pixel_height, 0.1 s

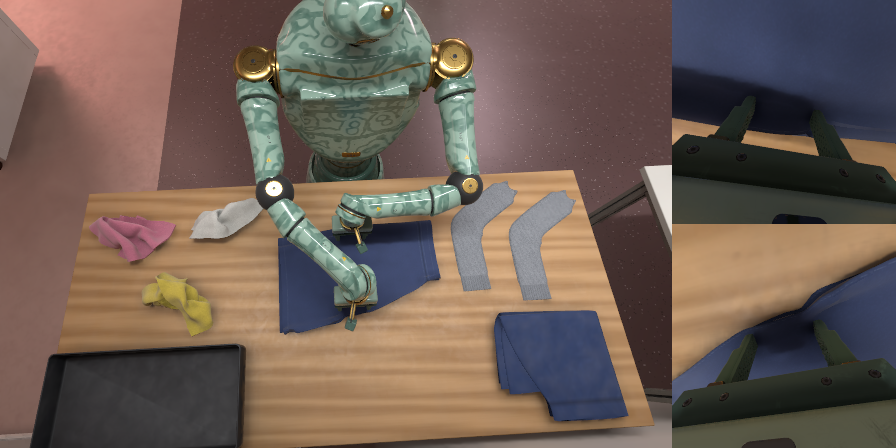R 48 1090 172, 1 99 -11, -100 0 -6, 72. L 42 1091 385, 0 100 0, -100 0 -7, 69. Base. Camera 1108, 0 93 36, 100 0 0

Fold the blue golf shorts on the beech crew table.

R353305016500500500497 L350235014500500500500 B500500500
